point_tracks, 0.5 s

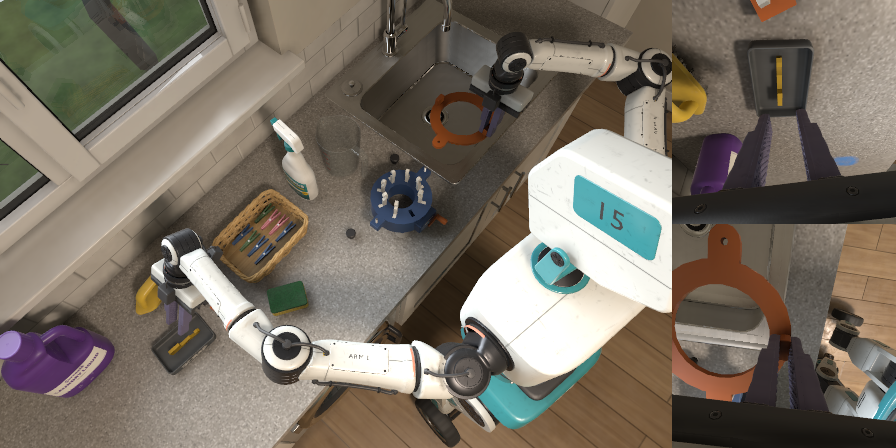R 377 -237 1212, 8 42 91, 73 59 -33, 11. L -366 230 1126, -25 72 65, 77 55 -31, 29. Base. Camera 1211, -8 -42 -91
0: (497.6, 96.3, 1.104)
1: (481.5, 124.4, 1.218)
2: (492.0, 131.0, 1.207)
10: (178.4, 290.0, 1.048)
11: (183.7, 329.2, 1.119)
12: (169.3, 316.0, 1.134)
base: (0.000, 0.000, 0.000)

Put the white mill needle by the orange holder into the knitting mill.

0: (497.7, 96.2, 1.103)
1: (483.3, 125.4, 1.215)
2: (490.2, 129.8, 1.209)
10: (190.4, 272.3, 1.046)
11: (215.4, 295.1, 1.146)
12: (197.6, 287.2, 1.158)
